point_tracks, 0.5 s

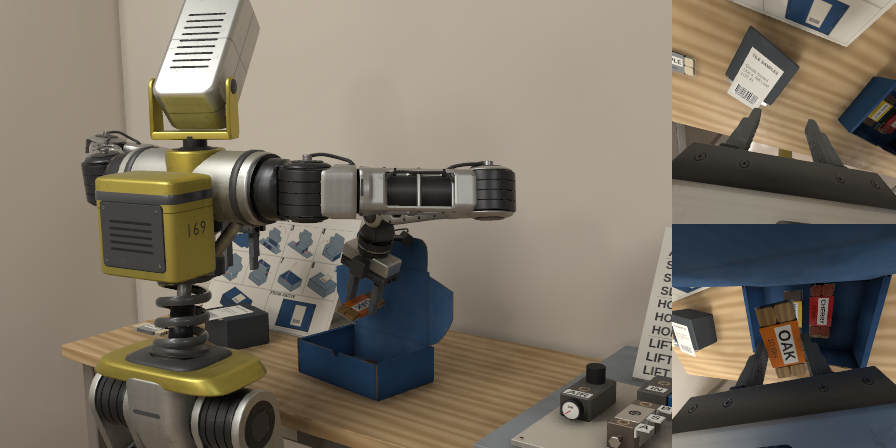R 52 158 1797, -17 87 45, 75 41 -51, 45. L -211 86 1989, 3 99 17, 83 7 -55, 62. Base. Camera 617, -2 -99 -17
0: (372.2, 250.2, 1.742)
1: (348.5, 294.2, 1.813)
2: (373.3, 309.1, 1.780)
10: (237.9, 208.4, 1.969)
11: (254.7, 263.4, 1.966)
12: (226.2, 259.9, 2.012)
base: (0.000, 0.000, 0.000)

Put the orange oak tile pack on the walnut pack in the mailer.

0: (350.5, 275.2, 1.813)
1: (341.8, 329.0, 1.857)
2: (362.1, 335.2, 1.811)
10: (237.9, 208.3, 1.969)
11: (254.7, 263.3, 1.967)
12: (226.3, 259.8, 2.012)
